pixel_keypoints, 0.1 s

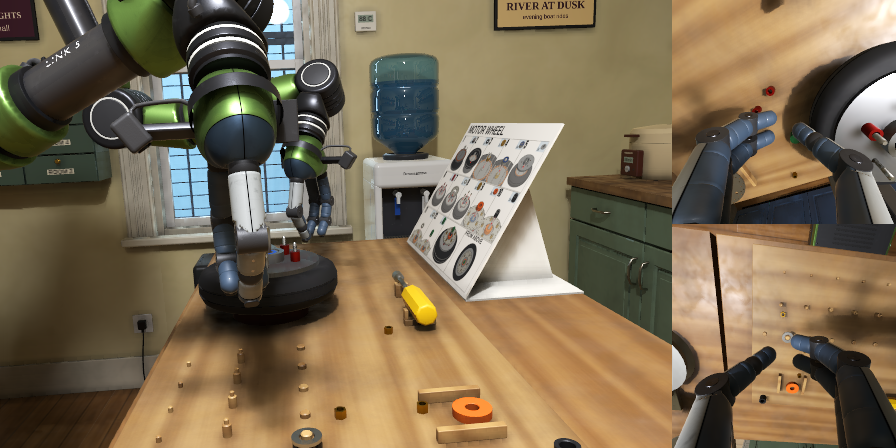R -69 41 429, 4 98 19, -28 -17 95, 16, tips 0 -17 146, 12 16 147, -12 16 146. L -42 9 921, 6 97 22, -43 23 -87, 16, tips 0 17 146, 12 -16 146, -12 -17 147. Base. Camera 284, -4 -98 -18

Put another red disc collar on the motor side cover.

R399342500414587505407571495t500500500i500501500m500500500 L473419550474526549484517552t500500500i500500500m500500500 B500500500
